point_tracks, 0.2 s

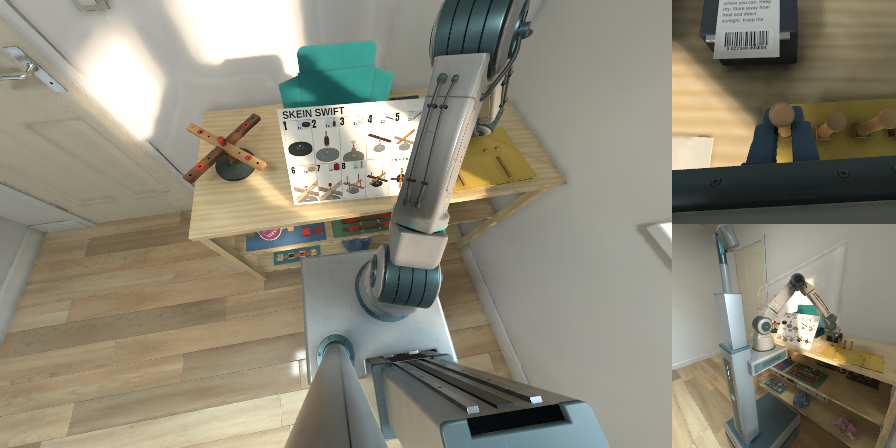R 357 -339 801, -14 -27 95, 97 -21 9, 11. Base. Head -7 65. Camera 687, 0 -42 -91
0: (457.1, 123.2, 0.687)
1: (430.8, 129.0, 0.800)
2: (439.0, 127.6, 0.803)
base: (0.000, 0.000, 0.000)
head: (-0.122, 1.140)

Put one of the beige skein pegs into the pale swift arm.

0: (458.9, 119.3, 0.675)
1: (433.4, 125.5, 0.789)
2: (438.7, 124.6, 0.790)
